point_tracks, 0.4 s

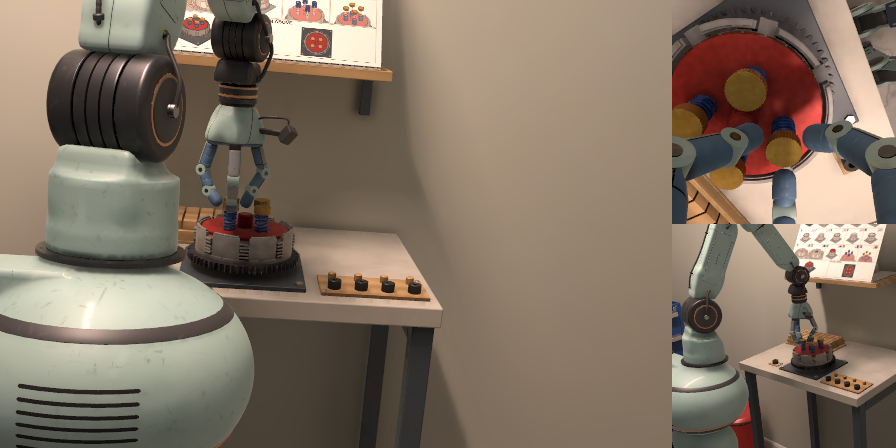R -163 -37 1405, -9 97 23, -80 7 -60, 32, tips 0 -25 146, 20 12 146, -21 12 146. Base. Camera 431, 9 -97 -24
0: (235.2, 122.5, 1.377)
1: (244.7, 198.3, 1.420)
2: (215.5, 200.1, 1.389)
3: (0.000, -0.025, 0.146)
4: (0.020, 0.012, 0.146)
5: (-0.021, 0.012, 0.146)
base: (0.000, 0.000, 0.000)

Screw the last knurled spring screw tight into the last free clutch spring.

0: (234.8, 126.1, 1.378)
1: (237.7, 200.8, 1.424)
2: (222.2, 204.5, 1.388)
3: (0.000, -0.019, 0.145)
4: (0.013, 0.007, 0.144)
5: (-0.014, 0.008, 0.144)
